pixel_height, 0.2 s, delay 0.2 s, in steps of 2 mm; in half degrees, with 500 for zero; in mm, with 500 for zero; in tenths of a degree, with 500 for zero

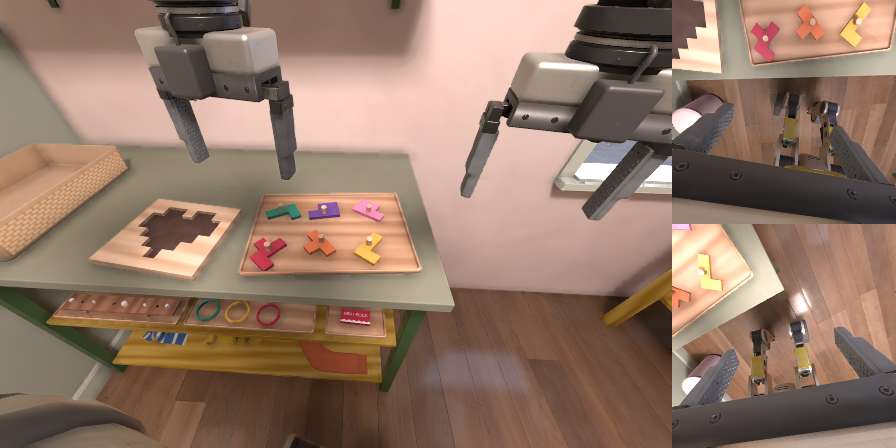R 205 158 218, 0 100 0, 95 0 -32, 110. L -112 144 270, 0 100 0, 95 0 -31, 110. Base. Camera 1251, 0 68 74, 100 0 0

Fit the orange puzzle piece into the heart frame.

R529193547500500500500 L239158554500500500500 B531498437
